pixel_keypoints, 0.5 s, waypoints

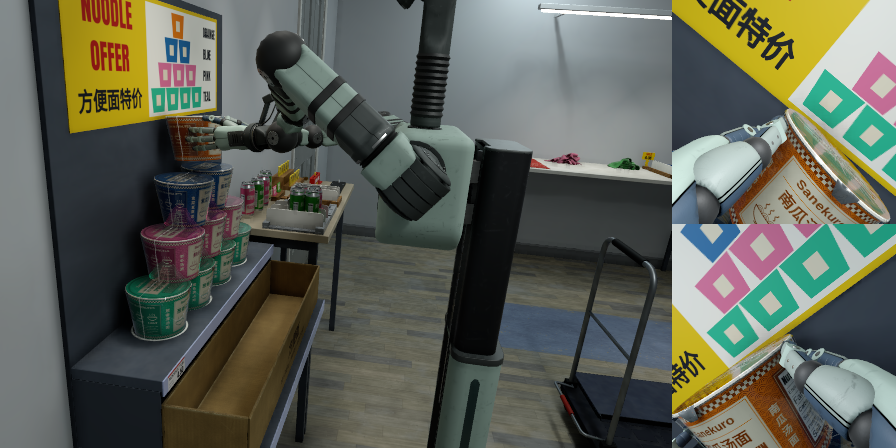R -278 -229 1255, -32 26 -91, -95 -14 29, 25, tips 50 78 71, 27 114 88, 5 119 95, -17 105 96. L -278 -225 1186, -40 -23 89, 91 -19 36, 25, tips 50 -79 71, 27 -112 90, 5 -121 94, -18 -110 92. Base. Camera 773, 7 -95 -29

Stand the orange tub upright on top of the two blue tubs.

R412369504398374504387371498t501500500i500497503m500494504r500499501 L399376510395366507380367507t500500500i499504503m501502501r501504503 B500500500
